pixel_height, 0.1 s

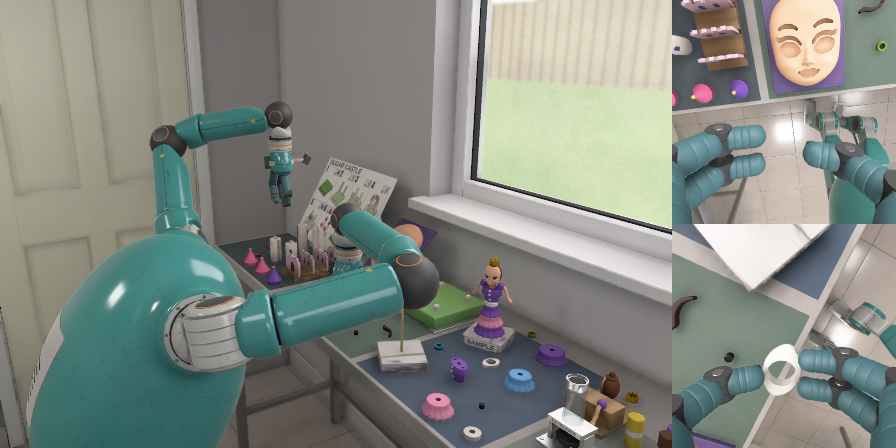R 21 597 1200, 0 100 0, -54 0 -84, 23, tips 0 -23 130, 12 18 130, -12 17 131. L -146 413 1500, 0 100 0, 34 0 -94, 26, tips 0 22 129, 12 -21 130, -12 -21 130. Base. Camera 675, 0 30 95, 100 1 0

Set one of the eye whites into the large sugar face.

R347318077500500500485t500503499i500497498m500499500 L282204261500500500499t500500500i500500500m500500500 B504517509
